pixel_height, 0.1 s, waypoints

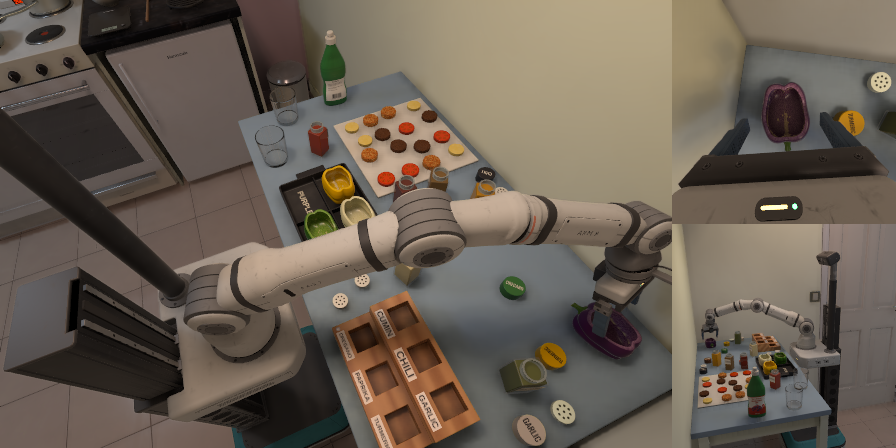R 518 691 227, 23 91 -33, -82 0 -57, 102. Base. Camera 787, -6 83 56, 100 7 0

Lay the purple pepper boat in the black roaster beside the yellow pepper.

R613317083500500500500 B500500500
